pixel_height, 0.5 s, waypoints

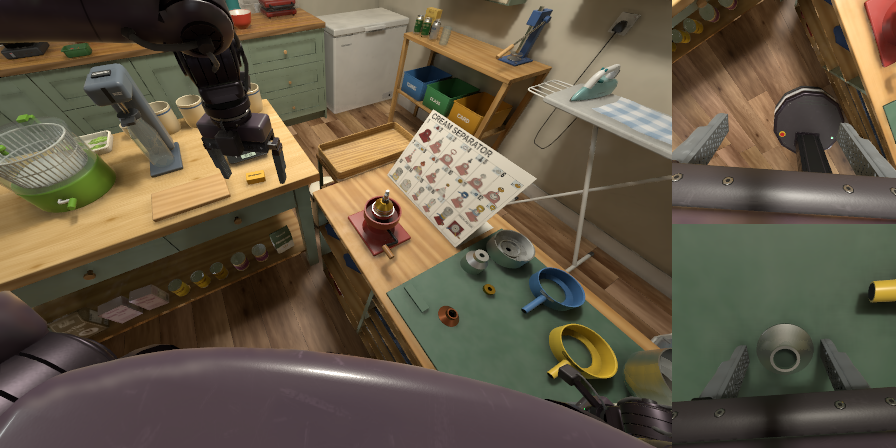R 485 667 -60, 0 100 0, 89 0 46, 72. L -172 317 359, 0 100 0, 99 0 -12, 110. Base. Camera 691, 0 81 59, 100 0 0

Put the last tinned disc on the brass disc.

R550419022500500500476 L253173374500500500500 B500500500
